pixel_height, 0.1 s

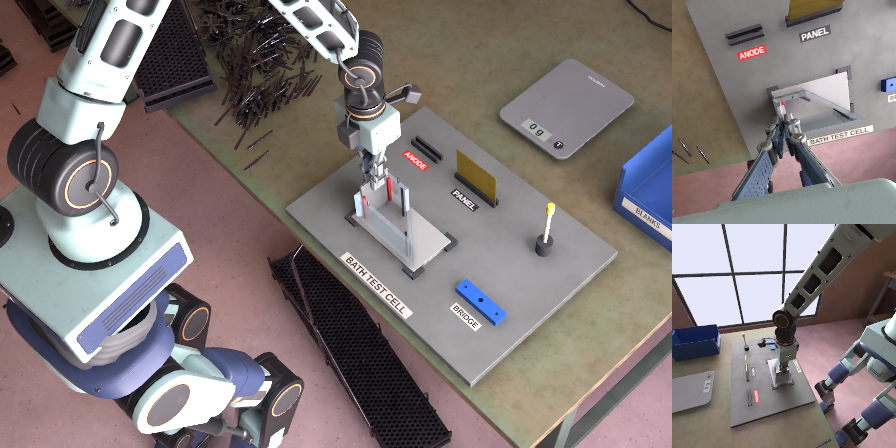R -46 1173 905, 1 100 0, 65 0 -76, 4. Camera 1290, -8 82 57, 100 9 0

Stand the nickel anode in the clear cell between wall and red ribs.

R373176116500500500524
